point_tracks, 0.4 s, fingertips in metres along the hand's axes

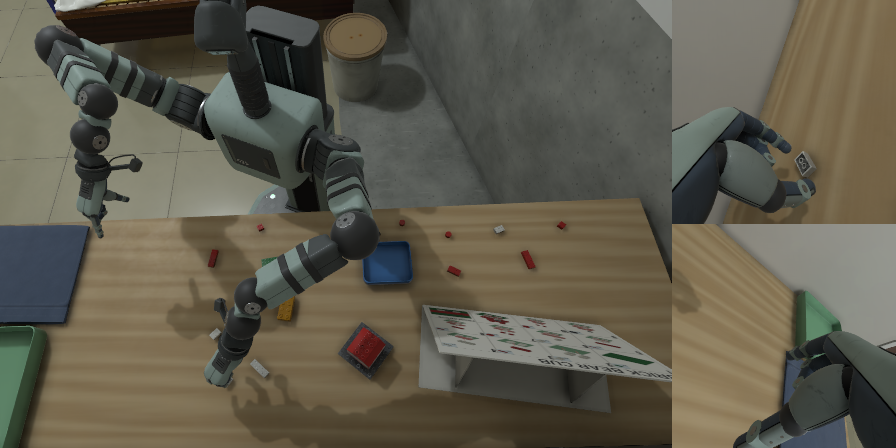R -515 -17 963, 4 42 91, -40 84 -37, 61, tips 13 -11 103, 13 89 104, 5 37 62, -9 33 55. L -251 333 950, 1 45 89, 62 -70 35, 20, tips 13 -16 104, 12 -63 105, 5 -36 62, -8 -34 56. Base. Camera 1037, -4 -42 -91
0: (80.8, 190.2, 0.854)
1: (122.1, 201.5, 0.978)
2: (101.1, 230.6, 0.948)
3 thumb: (0.013, -0.011, 0.103)
4 index: (0.013, 0.089, 0.104)
5 middle: (0.005, 0.037, 0.062)
6 ring: (-0.009, 0.033, 0.055)
10: (209.9, 361.2, 0.843)
11: (231.0, 362.2, 0.957)
12: (218.4, 376.9, 0.943)
13 thumb: (0.013, -0.016, 0.104)
14 index: (0.012, -0.063, 0.105)
15 middle: (0.005, -0.036, 0.062)
16 ring: (-0.008, -0.034, 0.056)
base: (0.000, 0.000, 0.000)

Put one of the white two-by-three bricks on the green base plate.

0: (80.8, 190.0, 0.855)
1: (122.1, 201.4, 0.978)
2: (101.0, 230.5, 0.948)
3 thumb: (0.013, -0.010, 0.103)
4 index: (0.014, 0.089, 0.104)
10: (209.3, 367.7, 0.840)
11: (230.6, 367.9, 0.954)
12: (217.7, 382.6, 0.940)
